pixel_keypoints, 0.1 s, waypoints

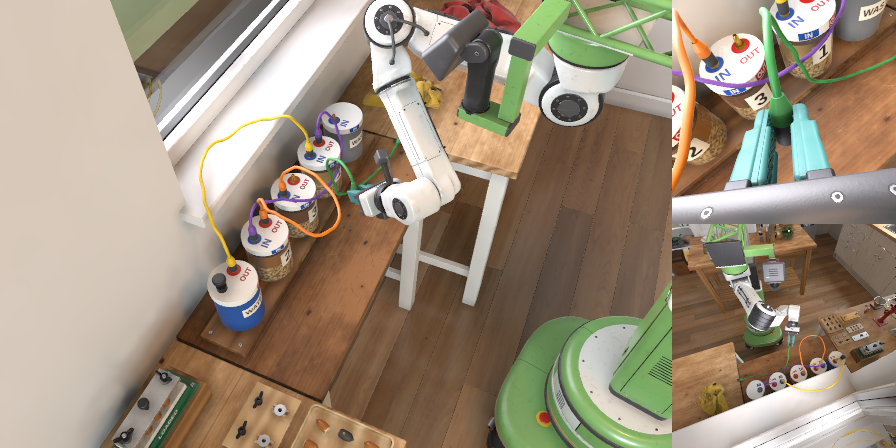R 50 -69 1350, -45 -12 89, 83 -43 36, 18. Base. Camera 2041, -5 -62 -78

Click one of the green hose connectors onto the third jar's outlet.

R539431551497423530503416526 B500500500
